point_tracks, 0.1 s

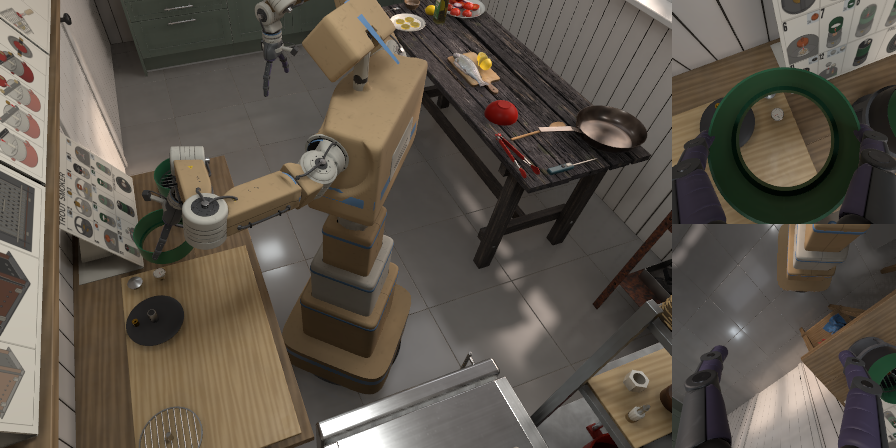R -199 -479 1582, -1 64 77, -39 71 -59, 126, tips 0 -74 146, 0 74 147. L -482 22 1319, -52 55 66, -1 -77 64, 126, tips 0 86 139, 0 -86 139. Base. Camera 2148, 2 -64 -77
0: (272.3, 46.1, 1.490)
1: (285.3, 68.1, 1.625)
2: (265.1, 91.3, 1.539)
3: (0.000, -0.074, 0.146)
4: (0.000, 0.074, 0.147)
10: (174.4, 206.1, 1.240)
11: (167.5, 211.1, 1.365)
12: (155.4, 252.1, 1.272)
13: (0.000, 0.086, 0.139)
14: (0.000, -0.086, 0.139)
base: (0.000, 0.000, 0.000)

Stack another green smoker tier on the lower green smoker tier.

0: (272.3, 46.0, 1.490)
1: (285.3, 68.1, 1.625)
2: (265.1, 91.2, 1.539)
10: (174.9, 188.1, 1.257)
11: (170.8, 193.4, 1.385)
12: (154.5, 232.4, 1.292)
13: (0.000, 0.054, 0.149)
14: (0.000, -0.033, 0.150)
